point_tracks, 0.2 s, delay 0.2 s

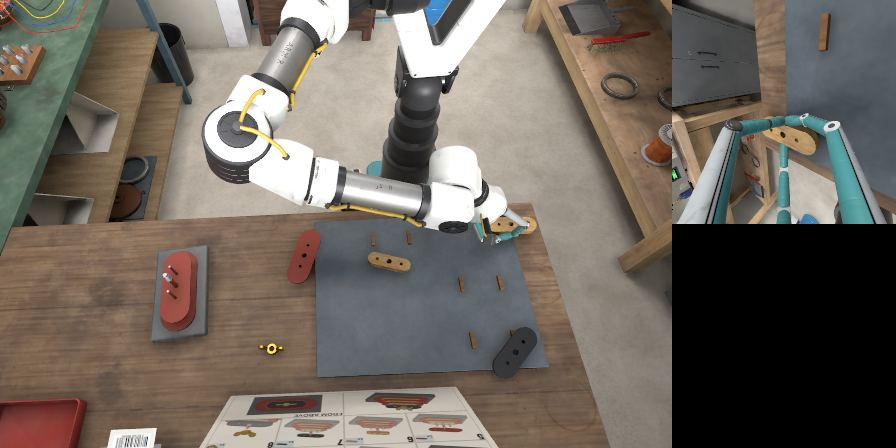R 384 18 892, 64 36 68, -68 -16 72, 22, tips 0 -3 200, 4 4 200, -38 22 200. Base. Camera 822, -3 -49 -87
0: (489.9, 210.5, 0.810)
1: (520.3, 233.1, 0.877)
2: (501.4, 229.7, 0.907)
3: (0.000, -0.003, 0.200)
4: (0.004, 0.004, 0.200)
5: (-0.038, 0.022, 0.200)
base: (0.000, 0.000, 0.000)

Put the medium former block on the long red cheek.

0: (490.7, 208.1, 0.805)
1: (521.4, 231.3, 0.871)
2: (502.3, 227.8, 0.902)
3: (0.000, 0.012, 0.193)
4: (-0.016, -0.009, 0.191)
5: (-0.020, 0.011, 0.196)
